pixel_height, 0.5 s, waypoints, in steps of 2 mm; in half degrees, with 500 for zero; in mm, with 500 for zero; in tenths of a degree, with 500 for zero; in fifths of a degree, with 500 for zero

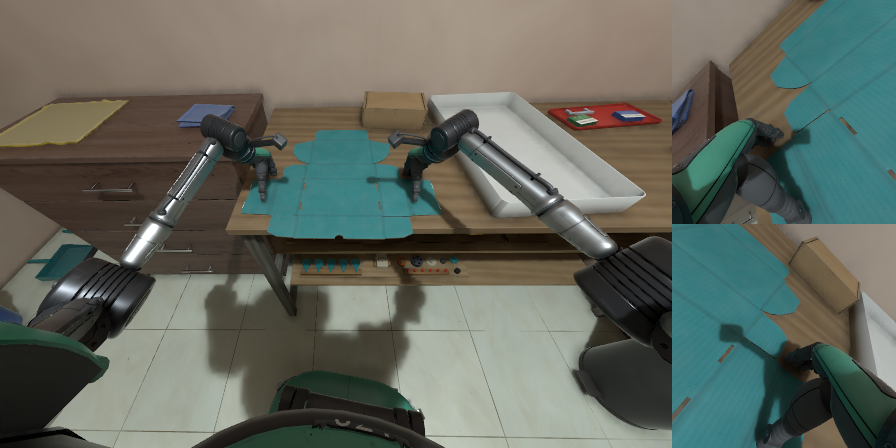R 201 426 483, -1 100 -10, 3 10 99, 96, tips 15 -12 123, 21 106 124, 4 107 125, -13 107 122, -28 104 102. L -207 427 497, -1 100 -9, -3 -9 -100, 96, tips 15 12 123, 21 -106 124, 4 -108 124, -13 -107 122, -28 -104 102. Base. Head 9 43. Camera 1266, -2 78 63, 100 2 0

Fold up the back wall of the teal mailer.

R411188418498500500500i500500500m501497502r500500500l500500500 L266187418497500500500m500504502 B500500500
